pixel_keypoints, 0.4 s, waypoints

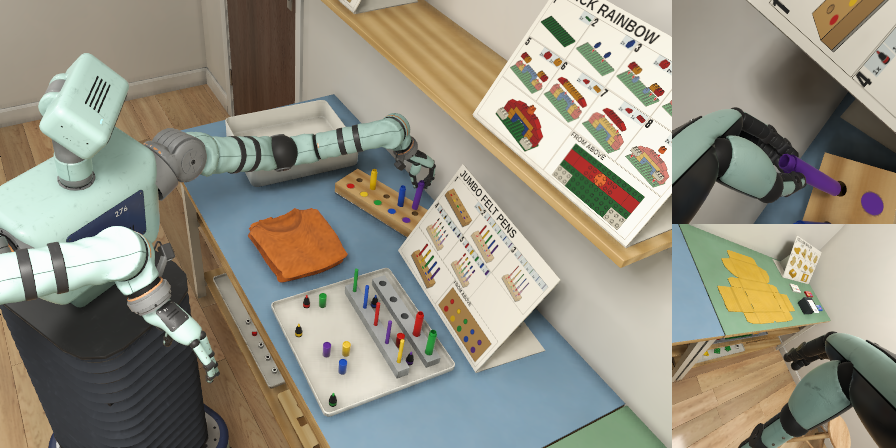R -230 209 1058, -5 74 67, 81 42 -41, 81, tips 13 -10 103, 18 89 104, 3 90 105. L 228 -108 1821, -6 74 67, -96 14 -23, 11, tips 13 -28 104, 19 -54 106, 4 -49 105. Base. Camera 2064, 5 -74 -67

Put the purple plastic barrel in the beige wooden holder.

R346622500 L589386500580440502587439500t500495498i500504499m500502499 B500500500
